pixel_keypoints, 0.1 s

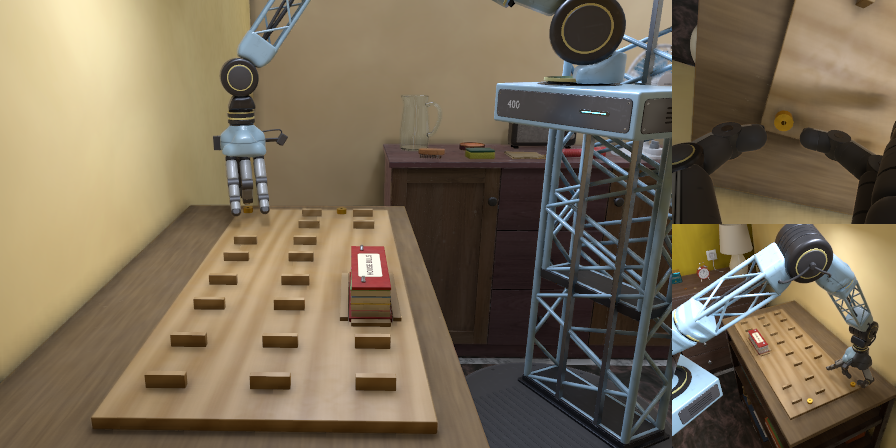R -209 -56 1324, 1 96 29, 22 28 -93, 33, tips 0 -30 158, 30 122 159, 0 26 160, -30 122 159. Base. Camera 367, 0 -96 -28

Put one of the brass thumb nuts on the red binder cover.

R408398504410471501412478507t500500500i500504496m500501500r500503497 B500500500
